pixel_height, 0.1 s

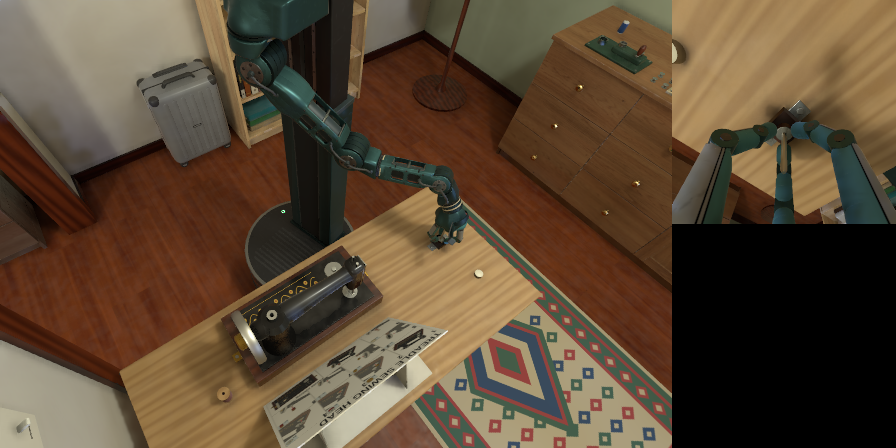R 376 1074 659, 0 100 0, -76 1 65, 21, tips 0 -19 152, 16 9 152, -16 9 153. Base. Camera 1113, 2 84 55, 100 -3 0

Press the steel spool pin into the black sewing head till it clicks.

R441236039t500500500i500500500m500500499 B500500500
